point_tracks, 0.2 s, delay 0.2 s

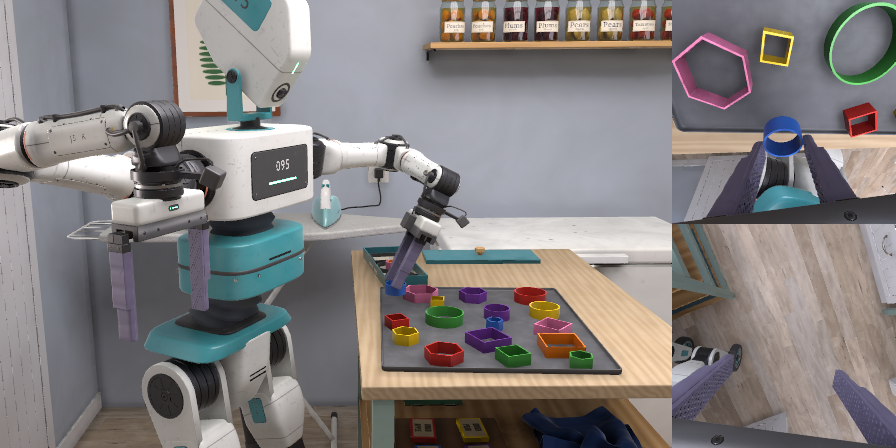R -231 125 977, 1 98 21, -50 18 -85, 128. L 139 132 1697, -43 89 11, 16 20 -97, 49. Base. Camera 1418, -1 -98 -21
0: (160.3, 228.4, 0.953)
1: (201.0, 299.4, 1.040)
2: (124.8, 331.2, 0.915)
10: (416.2, 233.5, 1.683)
11: (397.1, 282.8, 1.664)
12: (390.2, 274.7, 1.730)
base: (0.000, 0.000, 0.000)

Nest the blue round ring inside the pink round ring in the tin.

0: (160.1, 227.9, 0.953)
1: (200.9, 299.0, 1.041)
2: (124.7, 330.7, 0.915)
10: (411.5, 215.3, 1.798)
11: (399.3, 262.1, 1.768)
12: (385.8, 256.3, 1.824)
